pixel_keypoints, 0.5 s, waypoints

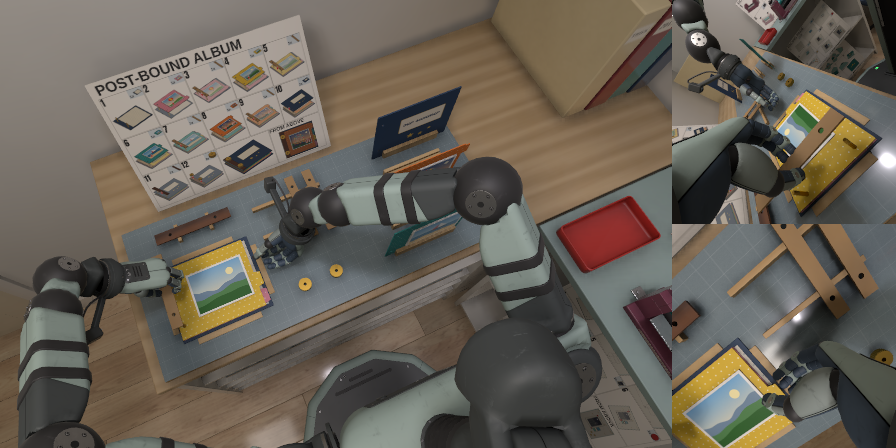R -147 64 924, -80 51 31, 43 13 89, 18, tips 13 24 104, 18 54 105, 3 55 106, -10 55 102. L -320 123 862, -1 37 93, -91 38 -16, 16, tips 13 -26 104, 20 -55 105, 5 -55 105, -8 -36 48. Base. Camera 952, 1 -37 -93

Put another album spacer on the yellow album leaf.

R476491503420532481429537489t500500500i500500500m500501500r500500501 L310583531328611528339605525t501494498i500503500m500503498r500501501 B500500500
